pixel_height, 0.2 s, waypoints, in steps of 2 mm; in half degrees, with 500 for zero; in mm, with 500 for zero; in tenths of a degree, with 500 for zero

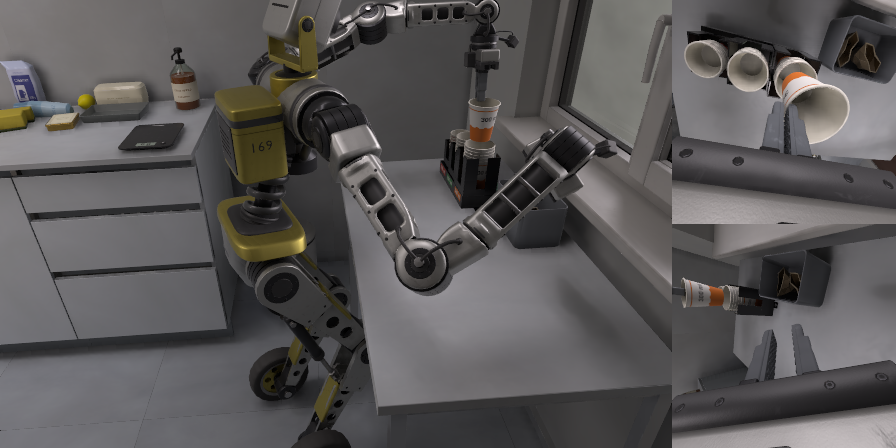R 390 441 881, 18 62 76, 42 65 -63, 20. L 369 396 1299, 1 99 -12, 7 -12 -99, 3. Base. Camera 1431, -2 51 86, 100 4 0

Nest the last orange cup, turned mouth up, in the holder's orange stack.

R559188495457508487500 L479096517501500500497 B500500500
